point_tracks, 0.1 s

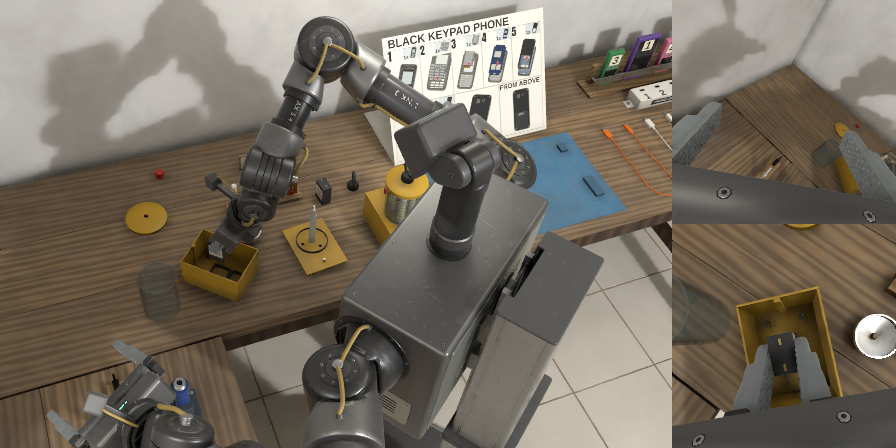R -233 36 1630, -47 42 78, 38 -70 60, 21. L -326 212 1086, -69 -26 67, 61 -70 36, 110. Base. Camera 1405, 7 -64 -77
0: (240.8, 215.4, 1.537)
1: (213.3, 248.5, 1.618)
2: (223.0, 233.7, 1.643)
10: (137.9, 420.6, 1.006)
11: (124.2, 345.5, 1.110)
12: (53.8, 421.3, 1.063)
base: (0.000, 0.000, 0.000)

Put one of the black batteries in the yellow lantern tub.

0: (241.8, 224.2, 1.556)
1: (215.1, 255.2, 1.639)
2: (223.3, 242.6, 1.660)
10: (138.0, 420.4, 1.006)
11: (124.3, 345.3, 1.110)
12: (53.8, 421.2, 1.063)
